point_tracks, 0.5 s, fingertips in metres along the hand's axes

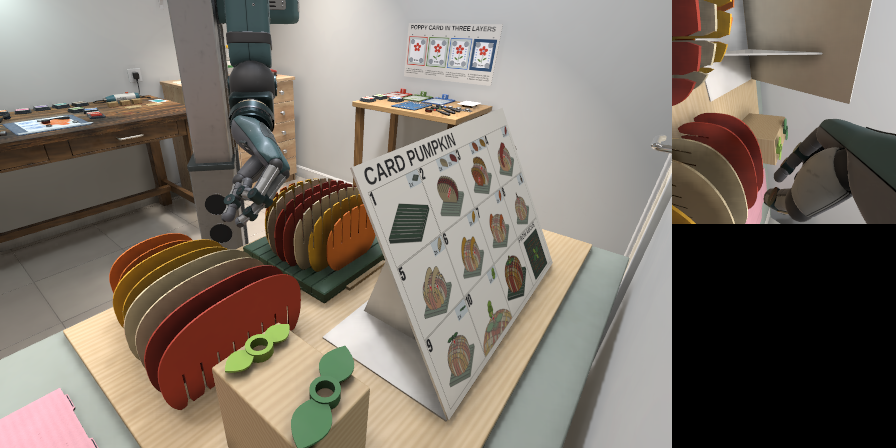R -131 -12 497, -44 87 -24, 76 21 -62, 3, tips 15 34 124, 16 60 125, 7 44 74. Base. Camera 1246, 1 -88 -47
0: (279.0, 139.9, 0.526)
1: (230.6, 212.1, 0.504)
2: (241.0, 215.5, 0.490)
3 thumb: (0.015, 0.034, 0.124)
4 index: (0.016, 0.060, 0.125)
5 middle: (0.007, 0.044, 0.074)
base: (0.000, 0.000, 0.000)

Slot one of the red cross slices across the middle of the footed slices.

0: (270.4, 152.6, 0.480)
1: (216.3, 232.3, 0.460)
2: (227.0, 236.9, 0.445)
4 index: (0.016, 0.059, 0.125)
base: (0.000, 0.000, -0.001)
